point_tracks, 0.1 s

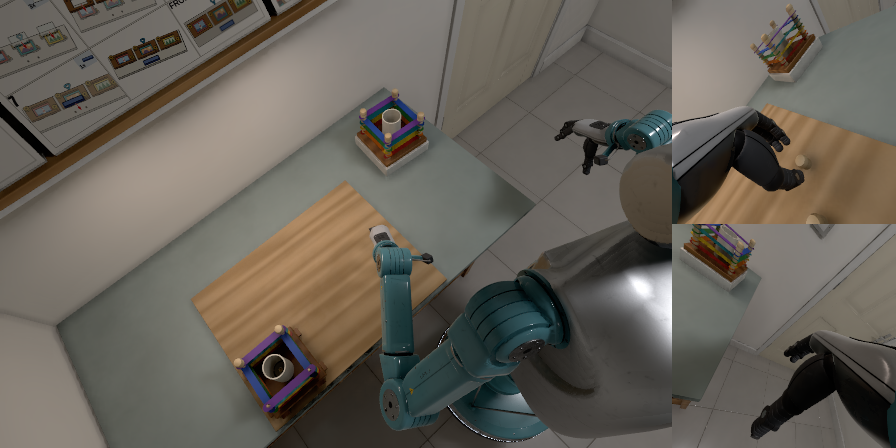R 617 -185 1017, 12 44 89, -31 -84 45, 96, tips 15 -12 123, 21 106 124, 4 106 125. L 130 70 1076, 10 41 91, 30 86 -42, 42, tips 15 -18 125, 21 -75 126, 4 -75 126. Base. Camera 1070, -12 -43 -89
0: (593.8, 121.1, 0.910)
1: (585.5, 169.2, 0.991)
2: (559.4, 135.6, 1.043)
3: (0.015, -0.012, 0.123)
4: (0.021, 0.106, 0.124)
5: (0.004, 0.106, 0.125)
10: (382.4, 231.6, 0.967)
11: (386.1, 258.6, 1.063)
12: (378.2, 238.6, 1.089)
13: (0.015, -0.018, 0.125)
14: (0.021, -0.075, 0.126)
15: (0.004, -0.075, 0.126)
base: (0.000, 0.000, 0.000)

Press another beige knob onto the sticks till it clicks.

0: (593.9, 121.2, 0.910)
1: (585.4, 169.2, 0.991)
2: (559.3, 135.5, 1.043)
10: (383.0, 231.7, 0.972)
11: (386.8, 258.4, 1.069)
12: (379.2, 238.6, 1.094)
14: (0.021, -0.076, 0.126)
